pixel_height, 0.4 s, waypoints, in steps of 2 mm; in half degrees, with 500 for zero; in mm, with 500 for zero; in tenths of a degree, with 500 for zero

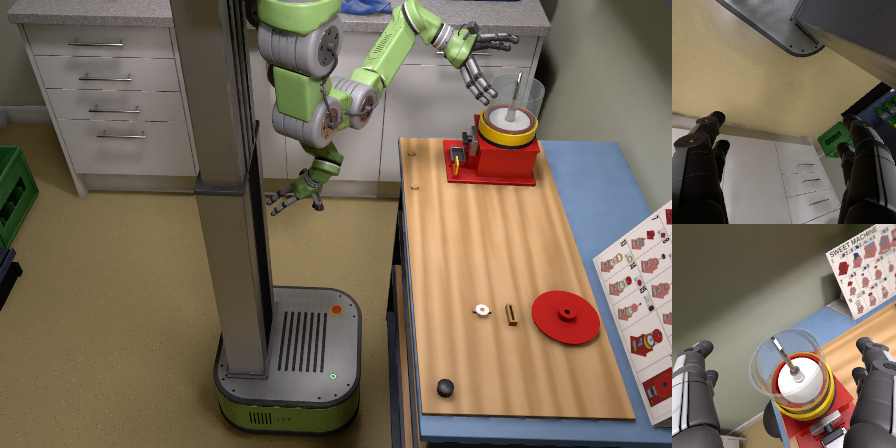R 408 791 1340, 89 40 -24, -39 34 -85, 126, tips 19 -84 141, 18 86 140, -18 87 139, -18 -86 139. L -117 1328 1447, -43 87 26, -82 -25 -51, 126, tips 18 74 147, 18 -74 147, -18 -74 147, -18 74 147. Base. Camera 1939, 1 70 71, 100 -1 0

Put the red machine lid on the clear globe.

R519071598539513510494t500514506i500479507m500480507r500519507 L292203306500500500500 B500500500
